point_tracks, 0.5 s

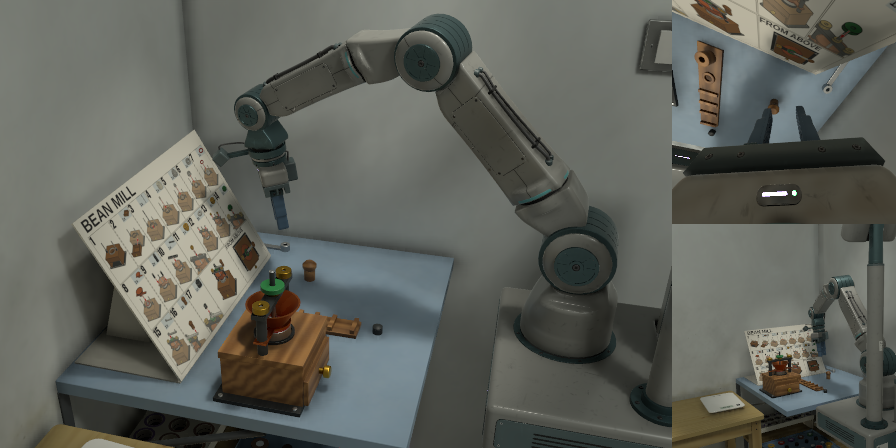R -106 -12 1431, 14 87 47, -21 -44 87, 34. Camera 767, 1 -89 -46
0: (268.6, 159.7, 1.375)
1: (281.9, 223.0, 1.407)
2: (277.9, 210.8, 1.455)

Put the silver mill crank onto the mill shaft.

0: (269.3, 173.6, 1.482)
1: (285.7, 230.5, 1.520)
2: (279.0, 219.1, 1.565)
